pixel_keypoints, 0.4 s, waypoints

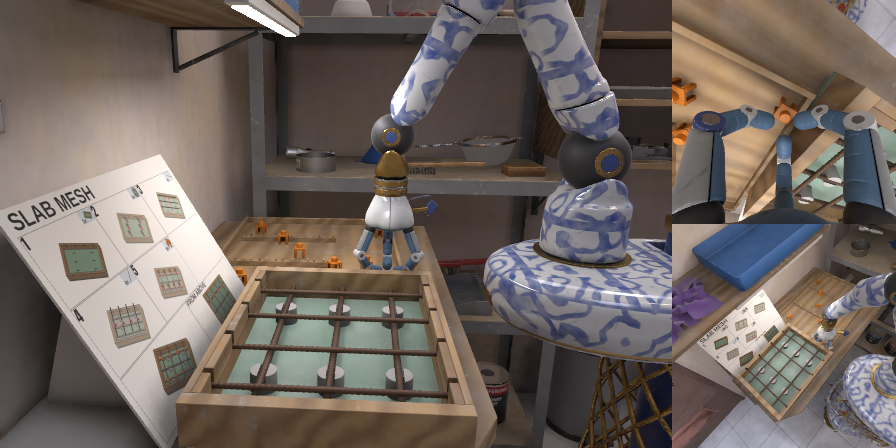R 95 90 975, -1 97 26, -8 25 -96, 24, tips 0 -20 132, 18 10 133, -17 10 133. Base. Camera 390, 1 -96 -26

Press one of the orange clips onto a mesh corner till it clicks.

R552483501550570504550584498t500499500i499499500m500500500 B500500500
